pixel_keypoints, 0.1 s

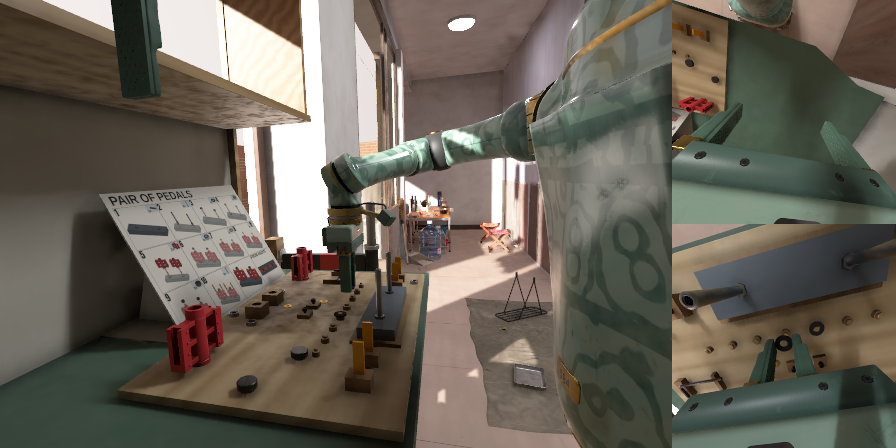R 24 118 713, 4 99 13, -27 14 -95, 23. L -129 -78 154, 5 99 13, -24 14 -96, 110. Base. Camera 1078, -5 -99 -13

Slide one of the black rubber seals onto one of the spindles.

R519466497523554493518560501 L151046499 B500500500
